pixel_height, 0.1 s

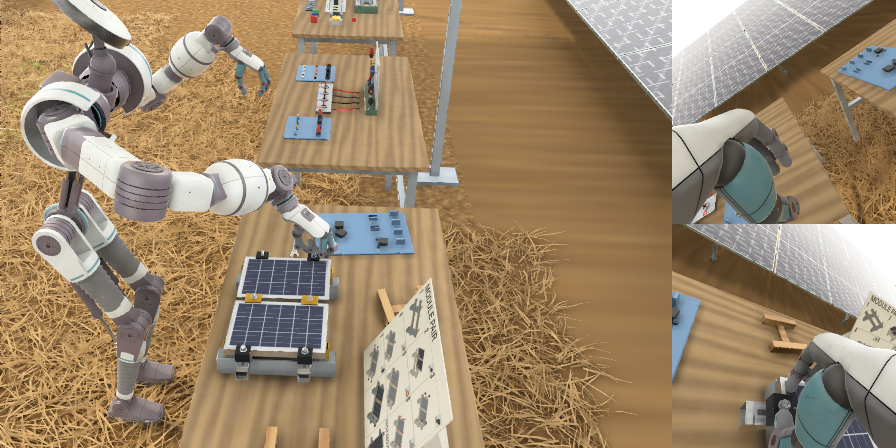R -39 1115 1471, 0 100 0, 89 0 -46, 15, tips 24 34 133, 26 83 135, 9 54 92. L -297 942 2273, 0 100 1, -100 0 3, 40, tips 21 -28 153, 33 -89 155, 9 -88 155. Base. Camera 1232, 1 56 83, 100 -2 0

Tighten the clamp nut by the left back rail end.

R313254118500477500494t500504500i500496500m500500500 L252090290500500500499t500500500i500500500 B500500500
